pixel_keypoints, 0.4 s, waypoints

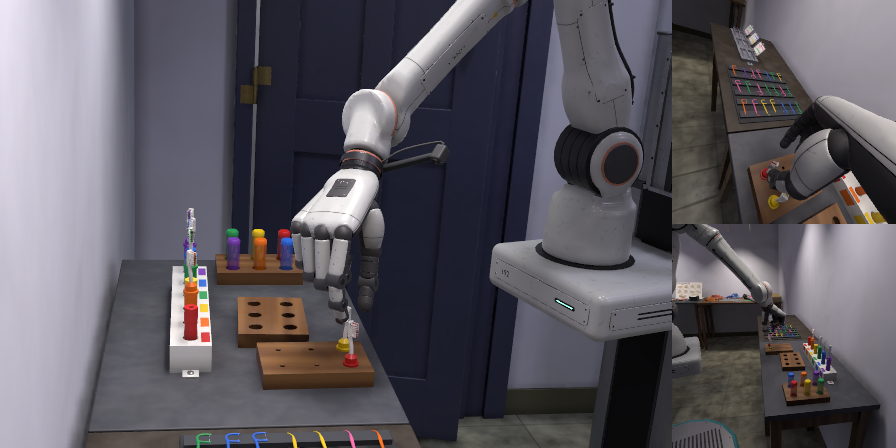R 25 114 1299, 6 99 14, -52 15 -84, 25, tips 22 34 177, 22 99 178, 9 62 105, -14 57 94, -30 55 84. Base. Camera 588, 6 -96 -28

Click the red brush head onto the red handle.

R509513504520630502507640507t500504500i500494500m500500500r500500500l500500499 B500500500
